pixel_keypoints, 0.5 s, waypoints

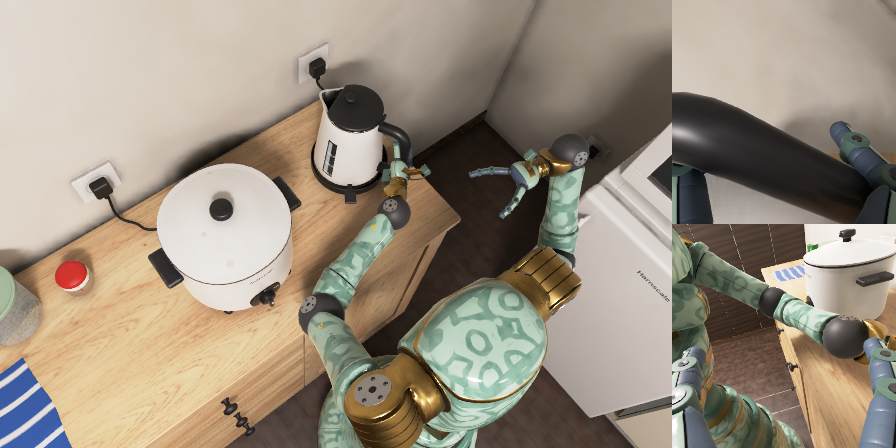R 278 -56 1032, -89 45 -8, -43 -77 47, 83, tips 0 -50 96, 0 49 97. L 146 -174 1204, 18 -88 43, 45 46 76, 45, tips 0 31 96, 0 -25 97. Camera 1145, 5 -43 -90

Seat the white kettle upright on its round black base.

R707410500666485500635422500 L560451502577392500558366505t500500500i500494500
